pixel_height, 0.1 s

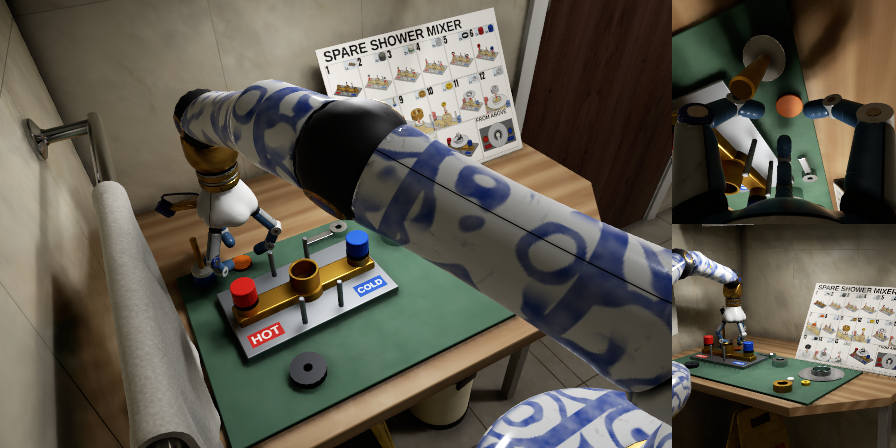R -193 530 574, 0 100 0, 37 0 93, 47, tips 0 -31 132, 27 16 133, -27 16 132. Camera 566, -4 64 77, 100 6 0

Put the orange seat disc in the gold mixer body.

R240256030500500500501t500501500i501500500m500500500
